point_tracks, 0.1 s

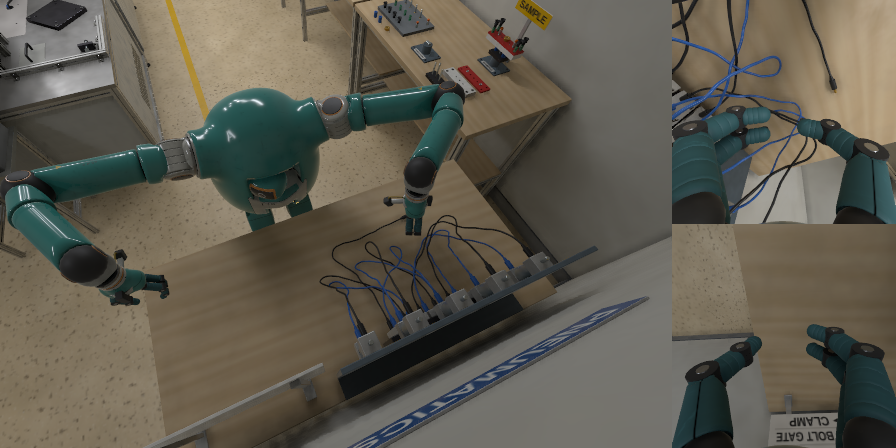R -492 189 793, -2 48 88, 92 -34 20, 50, tips 0 -34 146, 12 33 147, -12 33 147. L 226 -6 902, 14 48 87, 10 -88 47, 26, tips 0 22 130, 12 -21 130, -12 -21 130. Base. Camera 974, 2 -47 -88
0: (119.4, 281.1, 0.687)
1: (133.3, 300.4, 0.786)
2: (161.1, 290.0, 0.800)
3: (0.000, -0.034, 0.146)
4: (0.012, 0.033, 0.147)
5: (-0.012, 0.033, 0.147)
10: (414.5, 199.0, 0.799)
11: (410.7, 214.5, 0.913)
12: (410.9, 228.0, 0.892)
13: (0.000, 0.022, 0.130)
14: (0.012, -0.021, 0.130)
15: (-0.012, -0.021, 0.130)
base: (0.000, 0.000, 0.000)

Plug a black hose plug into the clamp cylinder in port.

0: (119.6, 281.1, 0.688)
1: (133.2, 300.5, 0.786)
2: (161.3, 290.0, 0.800)
10: (414.2, 193.4, 0.856)
11: (408.7, 207.4, 0.973)
12: (412.5, 220.0, 0.951)
13: (0.000, 0.023, 0.130)
15: (-0.012, -0.022, 0.131)
